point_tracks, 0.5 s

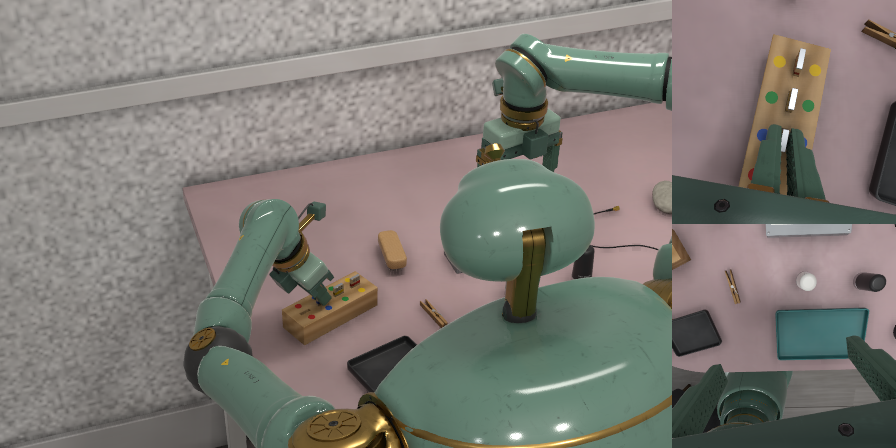R 279 -58 1680, 2 81 58, 88 -29 38, 110. L -26 118 1806, 37 56 74, 63 44 -64, 7. Camera 1206, -2 -81 -58
0: (521.5, 118.4, 1.610)
1: (480.6, 197.6, 1.655)
2: (548.8, 174.1, 1.705)
10: (290.8, 255.0, 1.717)
11: (324.6, 297.7, 1.797)
12: (314.4, 289.9, 1.815)

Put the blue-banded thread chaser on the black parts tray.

0: (521.6, 118.4, 1.610)
1: (480.6, 197.6, 1.655)
2: (548.9, 174.1, 1.705)
10: (290.5, 250.2, 1.711)
11: (323.0, 292.2, 1.794)
12: (315.5, 286.4, 1.807)
